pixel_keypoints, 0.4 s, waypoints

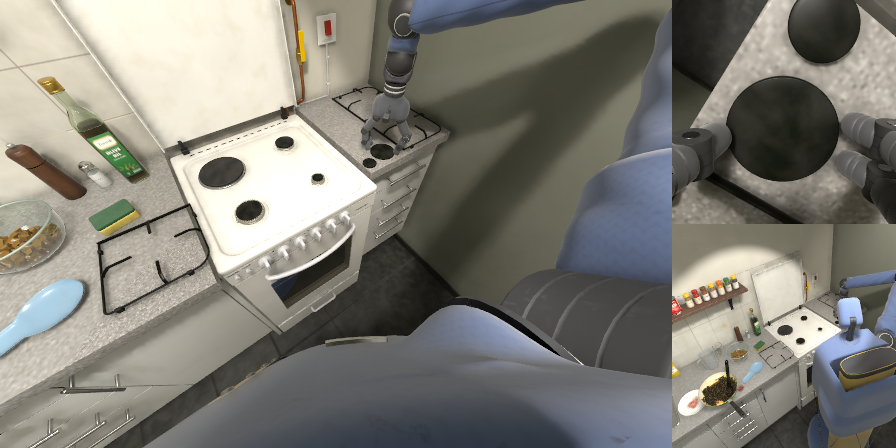R 167 -276 792, 0 57 82, -92 -32 23, 78, tips 0 -50 177, 15 50 178, -15 51 178. Base. Camera 514, 0 -58 -82

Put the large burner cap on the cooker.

R552333500554385505537379495t500536493i500474497m500473497 B500500500
